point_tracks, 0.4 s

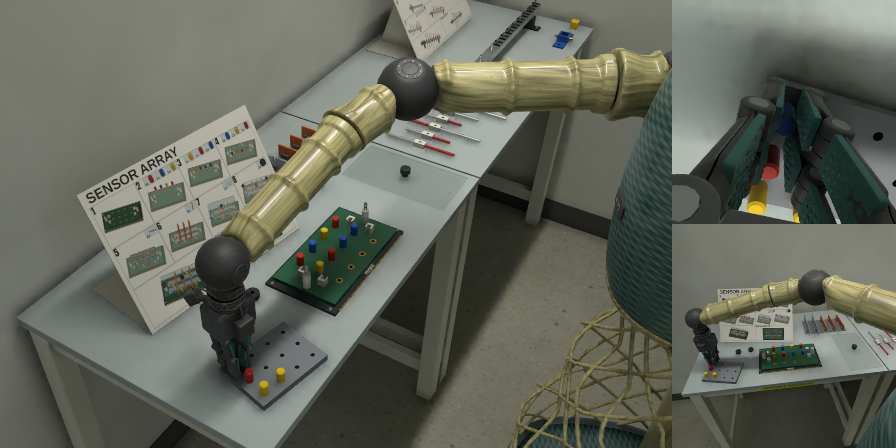R -183 241 1298, -2 77 64, 69 -45 56, 12. Camera 1058, 1 -77 -64
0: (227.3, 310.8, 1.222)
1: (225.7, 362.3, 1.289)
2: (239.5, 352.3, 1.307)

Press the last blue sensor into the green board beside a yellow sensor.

0: (226.9, 309.4, 1.219)
1: (227.9, 359.1, 1.290)
2: (236.5, 352.9, 1.302)
